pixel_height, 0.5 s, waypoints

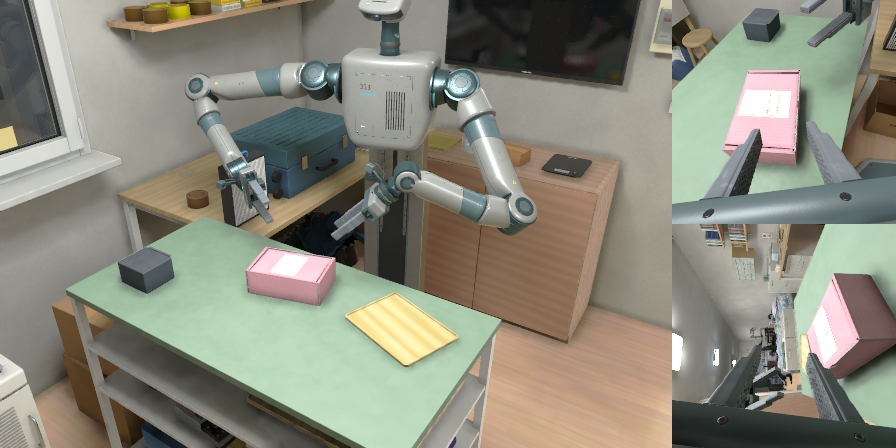R -226 807 1608, 45 15 -88, 6 98 20, 60. L -7 817 1499, -74 67 9, 12 0 99, 60. Base. Camera 1000, -1 47 88, 100 2 0

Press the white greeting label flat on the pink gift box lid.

done
